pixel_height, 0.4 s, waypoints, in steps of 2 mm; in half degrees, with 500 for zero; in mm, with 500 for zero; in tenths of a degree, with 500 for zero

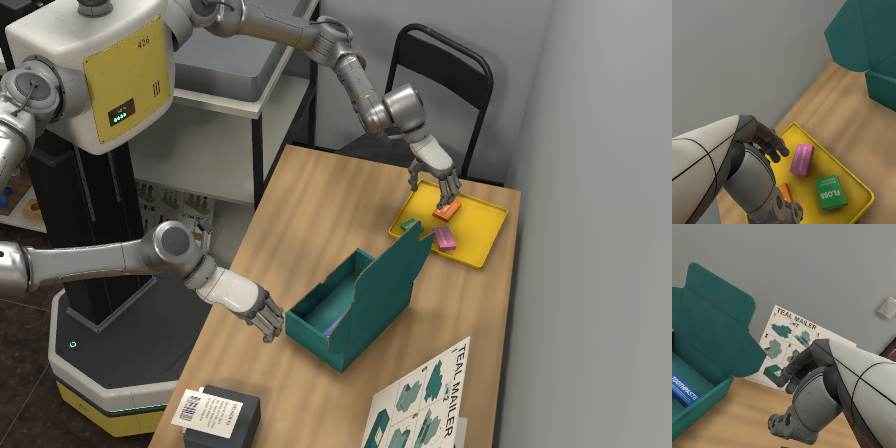R -79 1159 865, 29 96 4, 85 -24 -47, 36, tips 14 25 134, 25 77 135, 6 77 135, -11 78 131. L 282 1268 1336, -1 100 0, -80 0 59, 62, tips 12 -12 134, 25 -90 135, 7 -90 135, -11 -91 131. Base. Camera 2137, 4 72 70, 100 -5 0

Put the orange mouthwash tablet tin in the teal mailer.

R261321489500500500501t500500500i500500500m500500500r500500500 L443182427500496499501t500500500i500500500r500500500 B500500500
